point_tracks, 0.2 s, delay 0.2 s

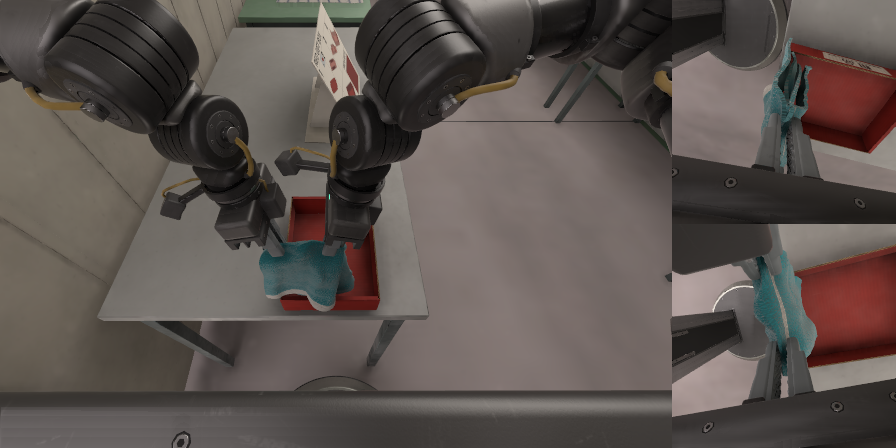R -10 32 455, -23 62 75, -1 -77 63, 8. L -94 33 455, 23 62 75, 1 -77 63, 8. Base. Head 0 55. Camera 1440, 0 -57 -82
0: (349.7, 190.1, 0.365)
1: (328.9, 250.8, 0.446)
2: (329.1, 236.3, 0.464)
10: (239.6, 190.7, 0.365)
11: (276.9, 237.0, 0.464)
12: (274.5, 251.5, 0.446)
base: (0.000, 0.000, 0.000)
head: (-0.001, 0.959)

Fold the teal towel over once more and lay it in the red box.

0: (350.6, 206.1, 0.359)
1: (329.6, 268.1, 0.435)
2: (329.7, 254.3, 0.453)
10: (238.2, 206.3, 0.359)
11: (275.1, 255.1, 0.453)
12: (272.8, 268.1, 0.436)
